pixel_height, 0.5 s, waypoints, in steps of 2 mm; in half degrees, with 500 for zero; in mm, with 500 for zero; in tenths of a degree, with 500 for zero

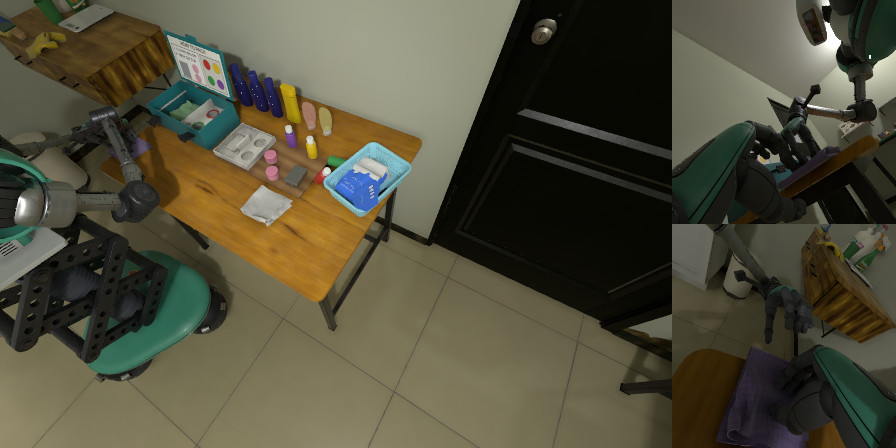R -850 799 858, 0 100 0, -66 0 75, 20, tips 15 29 124, 21 64 125, 4 64 125, -12 59 122, -28 62 109. L -956 807 909, 89 26 -37, -24 97 10, 70, tips 15 -4 124, 21 -89 125, 4 -90 125, -13 -89 122, -28 -92 108. Base. Camera 1528, -6 86 51, 100 7 0

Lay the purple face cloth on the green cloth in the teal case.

R126145364500500500501t500500500i500501500m500501500r500500500l500500500 L107139361500500500499t500500500i500500500m500500500r500500500l500501500 B500500500
